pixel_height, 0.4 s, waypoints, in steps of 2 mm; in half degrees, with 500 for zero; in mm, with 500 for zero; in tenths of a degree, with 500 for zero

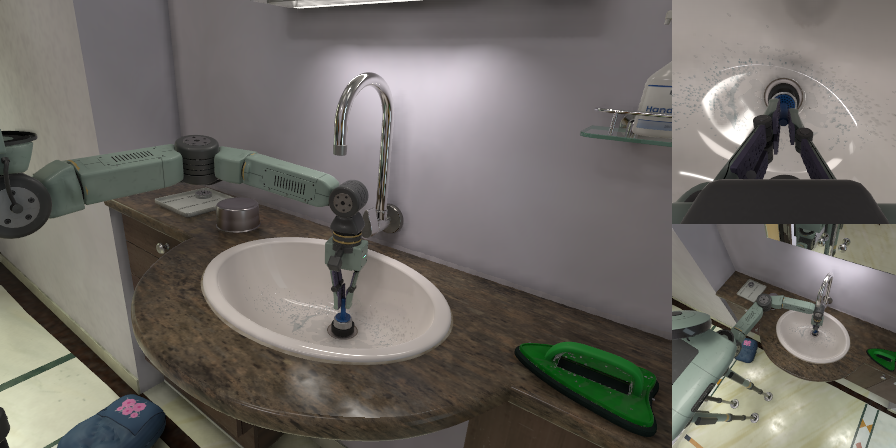R 37 506 824, 0 100 0, 93 0 -36, 9. Base. Camera 1269, 1 36 93, 100 -4 0

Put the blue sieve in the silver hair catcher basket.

R343302376500500500498 B500500500
